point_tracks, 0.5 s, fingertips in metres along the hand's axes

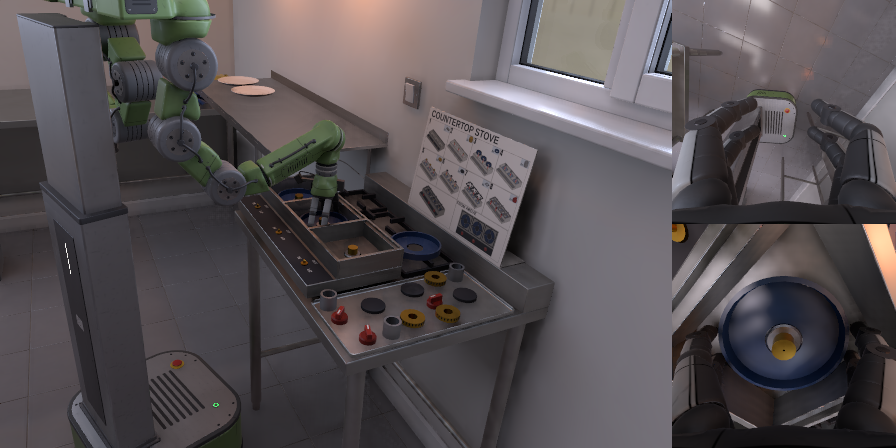R -35 -6 1564, -5 90 43, 22 -41 88, 126, tips 18 -81 143, 18 80 143, -18 81 143, -18 -81 143. L -783 -227 1793, -5 90 43, 69 -28 67, 60, tips 18 38 147, 18 -38 146, -18 -38 146, -18 38 146. Base. Camera 728, 5 -90 -43
0: (324.7, 182.1, 1.512)
1: (316.2, 231.8, 1.499)
2: (328.7, 211.1, 1.628)
3 thumb: (0.018, -0.081, 0.143)
4 index: (0.018, 0.080, 0.143)
5 middle: (-0.018, 0.081, 0.143)
6 ring: (-0.018, -0.081, 0.143)
10: (92.1, 118.2, 1.742)
11: (109.0, 151.7, 1.820)
12: (85.2, 156.4, 1.767)
13 thumb: (0.018, 0.038, 0.147)
14 index: (0.018, -0.038, 0.146)
15 middle: (-0.018, -0.038, 0.146)
16 ring: (-0.018, 0.038, 0.146)
base: (0.000, 0.000, 0.000)

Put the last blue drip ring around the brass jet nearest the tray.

0: (327.5, 163.6, 1.487)
1: (319.0, 214.0, 1.474)
2: (331.4, 194.4, 1.603)
3 thumb: (0.018, -0.083, 0.141)
4 index: (0.018, 0.083, 0.141)
5 middle: (-0.018, 0.083, 0.141)
6 ring: (-0.018, -0.083, 0.141)
10: (92.0, 118.2, 1.742)
11: (109.0, 151.7, 1.820)
12: (85.1, 156.4, 1.767)
14 index: (0.018, -0.039, 0.147)
15 middle: (-0.018, -0.039, 0.147)
16 ring: (-0.018, 0.039, 0.147)
